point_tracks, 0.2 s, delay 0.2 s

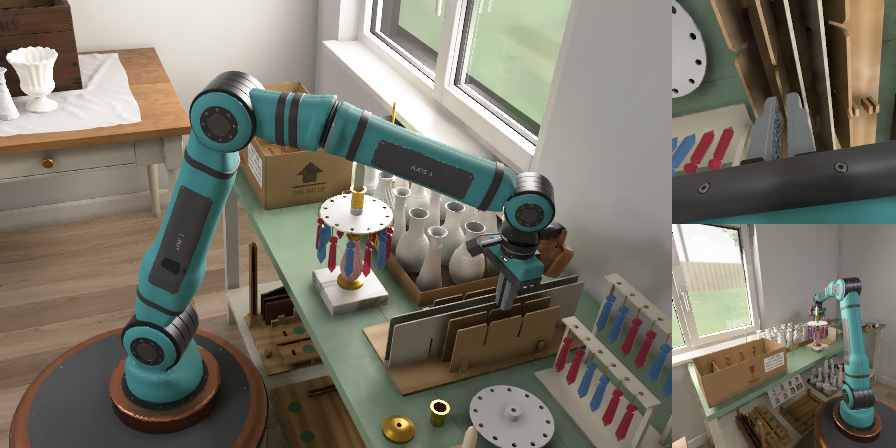R 323 148 1315, -6 83 55, -37 -53 76, 7. Base. Camera 962, 6 -83 -55
0: (516.0, 249.3, 1.248)
1: (507.2, 304.5, 1.304)
2: (499.3, 295.6, 1.325)
base: (0.000, 0.000, 0.000)

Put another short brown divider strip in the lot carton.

0: (513.0, 260.9, 1.263)
1: (504.7, 315.1, 1.318)
2: (496.5, 305.8, 1.340)
